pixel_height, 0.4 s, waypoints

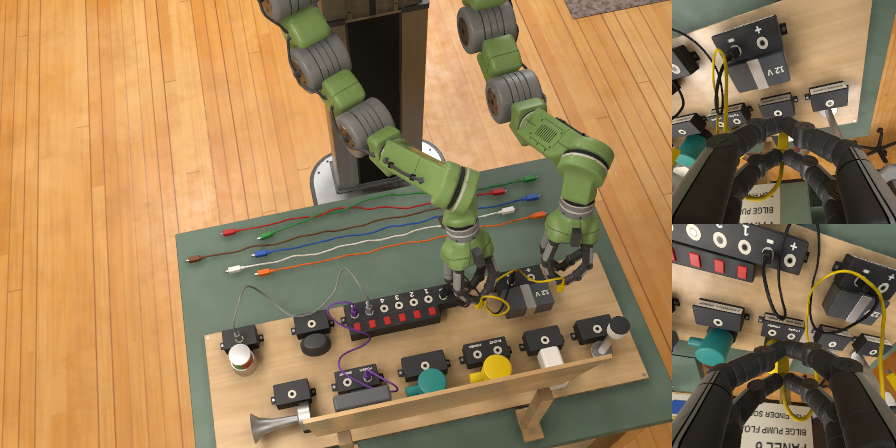R 165 1308 582, 18 92 -35, 89 0 45, 0, tips 18 -3 145, 18 6 146, -18 6 147, -18 -9 147. L 335 1306 614, -4 93 -37, 100 0 -9, 0, tips 18 3 145, 18 -6 146, -18 -8 147, -18 7 147. Base. Camera 1496, -7 87 49, 100 8 0

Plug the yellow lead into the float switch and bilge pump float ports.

R495323136498493499500t500531476i500456463m500454459r500546461 L553310142502507500500t500469477i500544463m500547460r500454461 B500500500
